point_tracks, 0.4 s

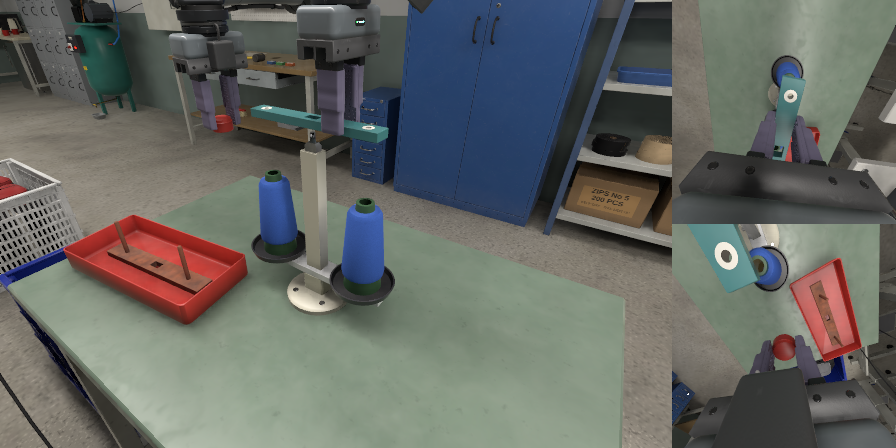R -186 -171 580, 1 85 53, -72 37 -59, 32. L 6 -129 446, 1 85 52, -58 43 -69, 25. Base. Camera 1171, -1 -85 -52
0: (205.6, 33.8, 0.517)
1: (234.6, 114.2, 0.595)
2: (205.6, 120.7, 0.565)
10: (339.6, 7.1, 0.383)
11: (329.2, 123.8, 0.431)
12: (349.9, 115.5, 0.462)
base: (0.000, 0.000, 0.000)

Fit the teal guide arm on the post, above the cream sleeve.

0: (205.8, 33.8, 0.517)
1: (232.1, 114.8, 0.592)
2: (208.6, 120.0, 0.568)
10: (338.5, 30.5, 0.394)
11: (334.3, 139.1, 0.450)
12: (343.3, 135.0, 0.464)
